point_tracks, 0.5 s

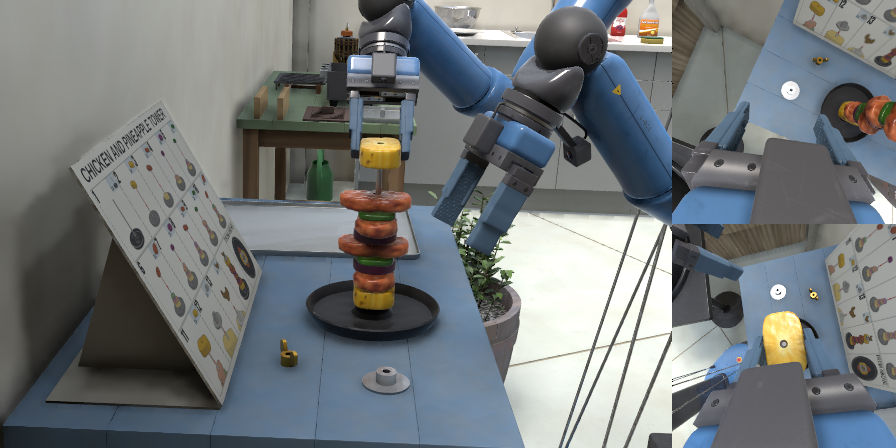R 58 -100 1124, -5 95 -32, -100 -4 3, 54. L 140 1 944, -48 86 15, -24 -30 92, 94. Base. Camera 474, 3 -95 -30
0: (382.2, 64.5, 1.163)
1: (407.7, 147.4, 1.123)
2: (351.2, 145.2, 1.125)
10: (519.3, 127.6, 0.926)
11: (444.2, 209.4, 0.997)
12: (483.4, 240.5, 0.891)
base: (0.000, 0.000, 0.000)

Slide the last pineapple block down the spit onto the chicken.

0: (381.7, 72.7, 1.166)
1: (406.3, 155.7, 1.126)
2: (351.4, 153.4, 1.128)
10: (519.5, 127.3, 0.926)
11: (444.3, 209.1, 0.997)
12: (483.6, 240.2, 0.891)
